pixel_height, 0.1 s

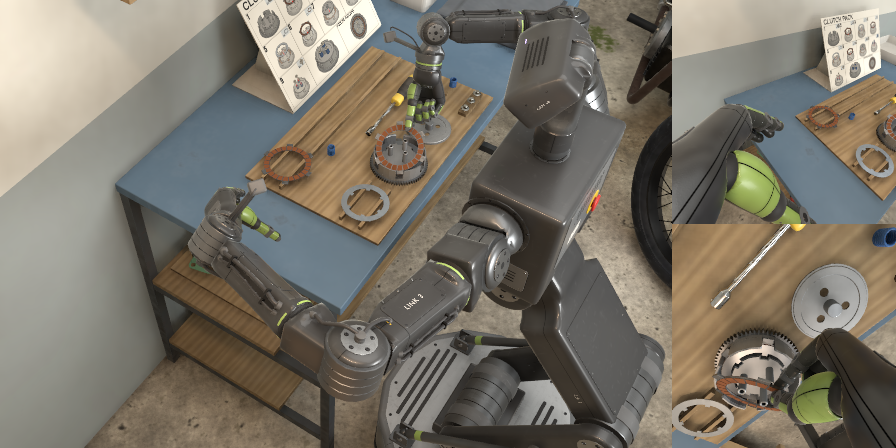R 184 1337 1368, -33 46 -82, 32 88 36, 0, tips 15 41 124, 17 54 125, 7 45 62, -10 43 56, -22 42 51. L -130 1151 948, 51 77 39, 61 1 -79, 96, tips 15 12 123, 21 -106 124, 4 -106 125, -13 -107 122, -28 -104 102. Base. Camera 1434, 1 78 63, 100 -1 0

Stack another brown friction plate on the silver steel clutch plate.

R408128085506500497500t503512496i502490496m500500500r500500500l501499500 L255214283500500500500 B500500500
